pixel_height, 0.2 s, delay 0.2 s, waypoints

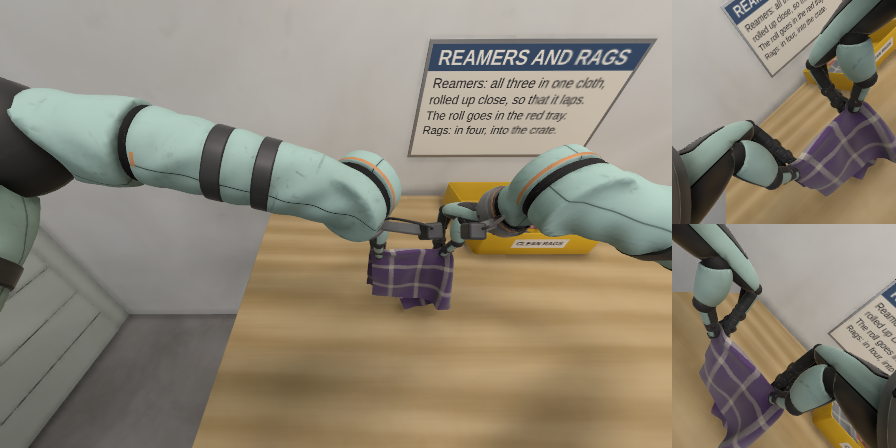R 182 303 302, -11 99 0, -14 -1 99, 0, tips 13 30 104, 18 41 105, 4 44 104. L 75 307 302, 17 99 -1, -13 1 -99, 0, tips 13 -30 105, 19 -41 105, 3 -43 102. Base. Head 0 30. Camera 492, 0 64 77, 100 0 0

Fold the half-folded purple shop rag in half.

R439241199500500481500t504528487i497480489m500493497 L376251173500500478500t504470485i496521489m500503498 B500500500 E500499
